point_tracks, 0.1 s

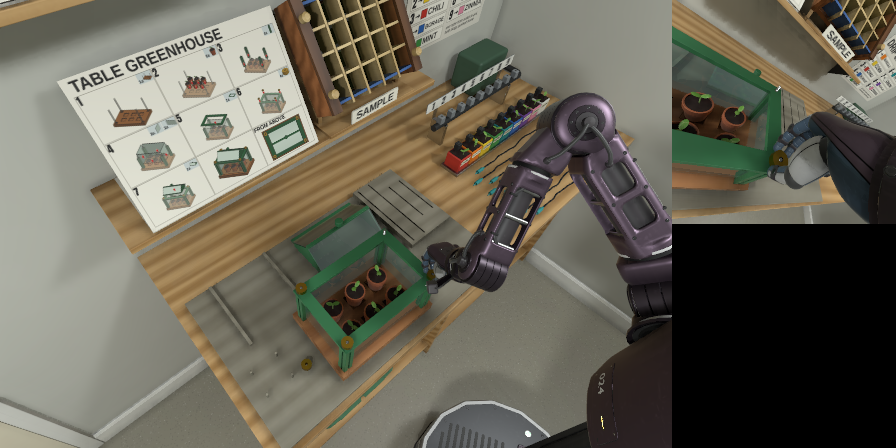R 207 107 868, -1 60 80, -23 -78 58, 18, tips 13 23 105, 21 53 105, 3 55 105, -9 36 47, -18 35 43. Base. Camera 926, 2 -60 -80
0: (444.1, 241.4, 0.772)
1: (434.6, 280.5, 0.857)
2: (428.1, 265.5, 0.879)
3: (0.013, 0.023, 0.105)
4: (0.021, 0.053, 0.105)
5: (0.003, 0.055, 0.105)
6: (-0.009, 0.036, 0.047)
7: (-0.018, 0.035, 0.043)
base: (0.000, 0.000, 0.000)

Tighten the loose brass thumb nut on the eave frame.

0: (444.7, 241.2, 0.772)
1: (439.0, 281.2, 0.856)
2: (424.6, 264.8, 0.880)
3: (0.012, 0.018, 0.105)
4: (0.022, 0.059, 0.105)
5: (0.003, 0.061, 0.105)
6: (-0.009, 0.036, 0.046)
